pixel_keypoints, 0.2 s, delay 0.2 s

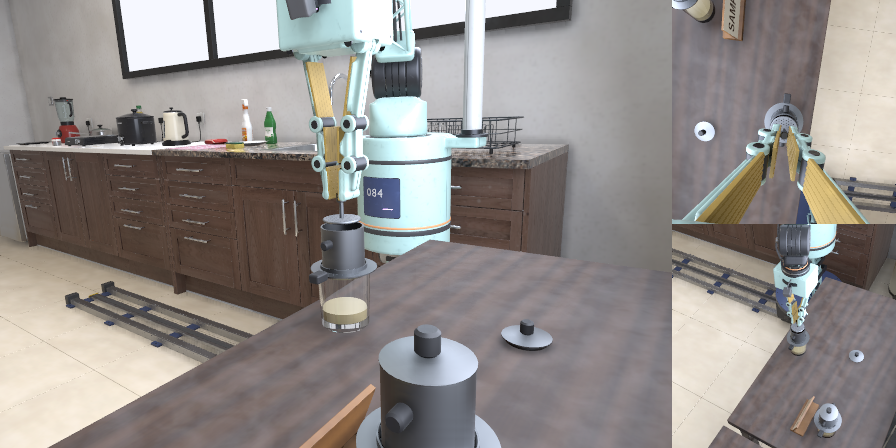R 6 -56 612, 4 97 24, -80 -11 59, 12. Camera 288, -4 -97 -23

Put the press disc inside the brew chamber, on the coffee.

R500301503512444505496441501
